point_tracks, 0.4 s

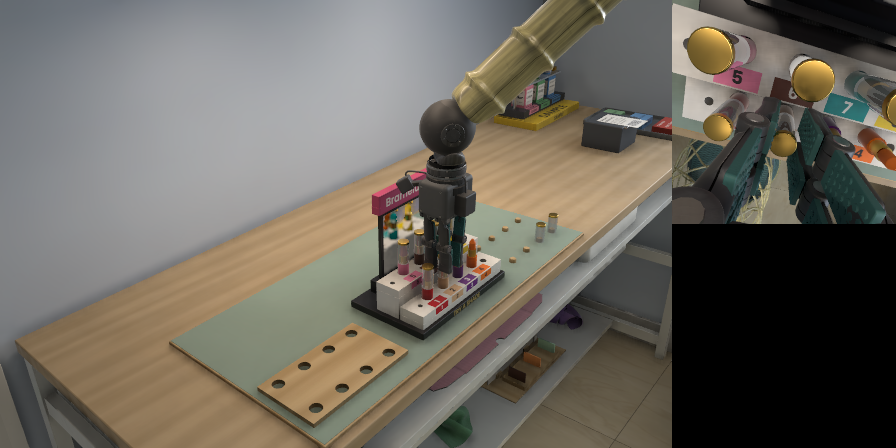R 185 56 1112, 5 90 44, 69 -35 63, 19. Base. Camera 1519, -5 -90 -44
0: (444.6, 191.4, 1.059)
1: (436.1, 259.9, 1.100)
2: (449.3, 251.4, 1.124)
base: (0.000, 0.000, 0.000)

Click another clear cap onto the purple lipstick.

0: (444.5, 189.4, 1.057)
1: (434.1, 259.3, 1.095)
2: (451.0, 248.4, 1.126)
